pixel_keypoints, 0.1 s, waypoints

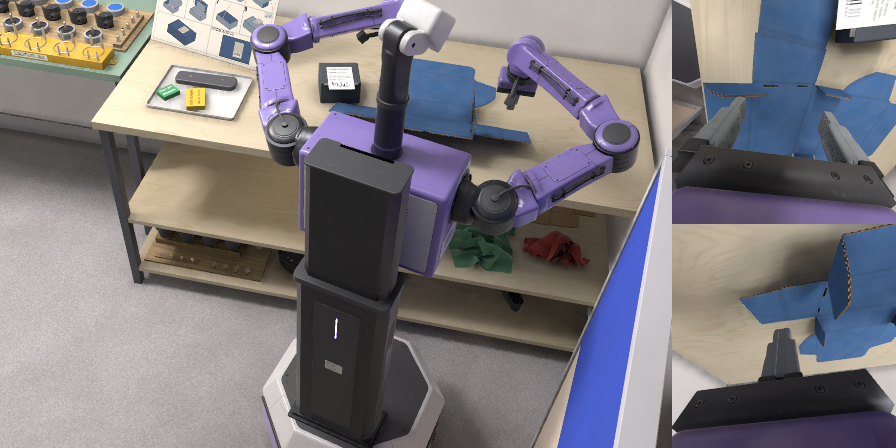R 462 -319 1969, 4 41 91, -98 -16 12, 0. L 152 -402 2051, -2 65 76, 20 -74 65, 94. Base. Camera 2081, 4 -70 -71

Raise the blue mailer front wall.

R651272504656311504633305506 L556216512555249512549288515 B500500499
